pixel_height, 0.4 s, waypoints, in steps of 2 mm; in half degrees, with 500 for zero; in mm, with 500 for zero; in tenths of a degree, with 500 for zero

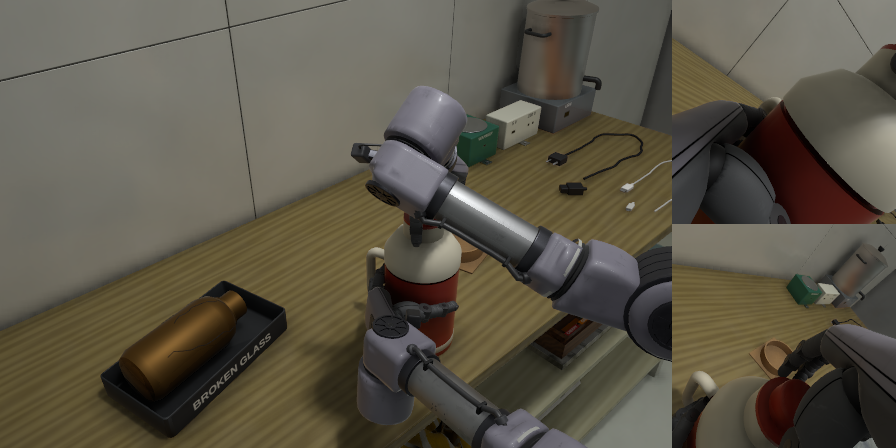R 108 470 705, 0 100 -1, 30 1 95, 75, tips 15 2 124, 25 92 125, 5 92 125, -11 40 63, -27 39 56. L 111 599 701, 72 17 67, 68 1 -73, 96, tips 16 11 123, 27 -111 120, 5 -110 124, -17 -111 120, -40 -104 102. Base. Camera 1484, -2 56 83, 100 4 0

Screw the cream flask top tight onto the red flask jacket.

R422219507501405500497t500501501i500498500m500498500r500500503l500499504 L420288443500500500496t497467501i503520505m501521502r500514503l497506502 B500500500
